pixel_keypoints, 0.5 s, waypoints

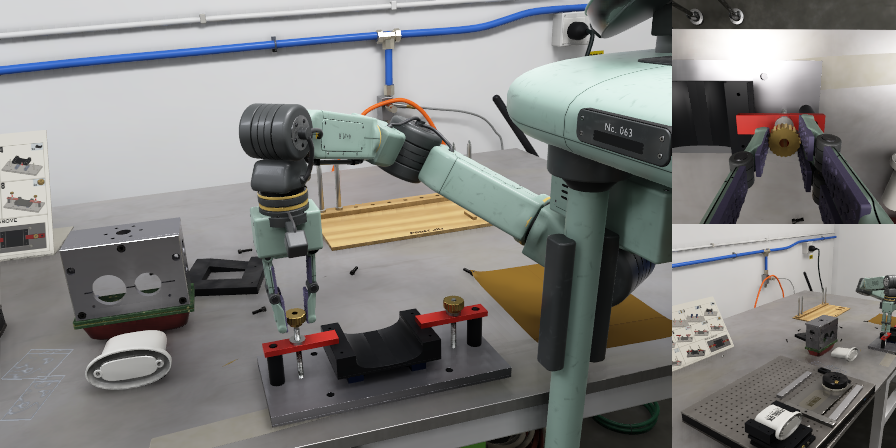R -56 118 820, 7 93 35, -97 15 -21, 28. Base. Camera 516, -6 -94 -35

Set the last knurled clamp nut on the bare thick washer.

R452525509473642507446650510 B500500500
